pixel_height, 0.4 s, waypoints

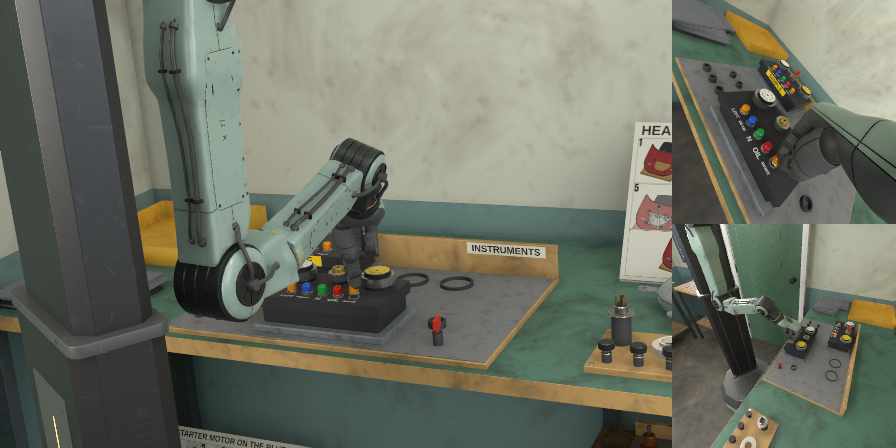R -29 636 1769, 1 100 3, -5 -3 100, 0, tips 17 55 146, 22 69 149, 8 55 76, -13 51 67. Base. Camera 747, -3 29 96, 100 9 0

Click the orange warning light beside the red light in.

R351291091497500501501t504504499i501491497m500500500r500500500 B500500500
